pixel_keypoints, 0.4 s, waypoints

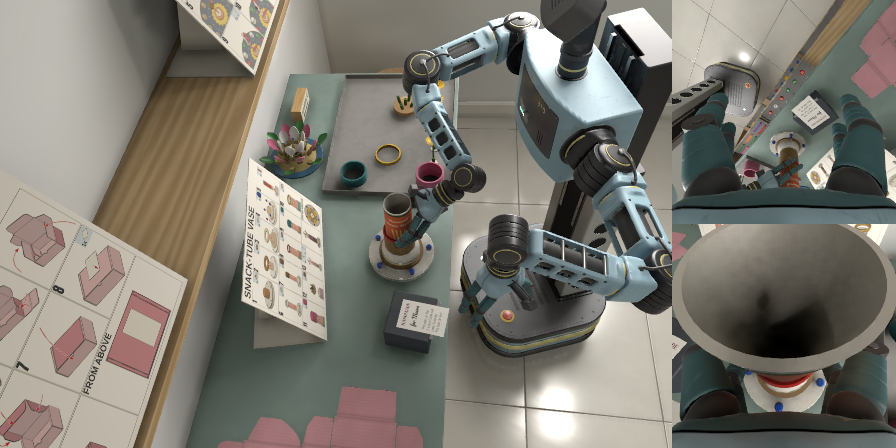R 156 3 1464, -71 50 49, -16 -80 58, 110, tips 18 -64 131, 19 63 131, -19 47 136, -19 -47 136. L 320 151 1148, 14 56 81, -88 45 -16, 112, tips 19 66 131, 19 -66 131, -19 -66 131, -19 66 131. Base. Camera 1362, -14 -56 -81

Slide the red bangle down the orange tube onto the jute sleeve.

R596465502565534500553471504t500499500i500502500m500497501r500503501 L663567501629634501684589501 B500500500
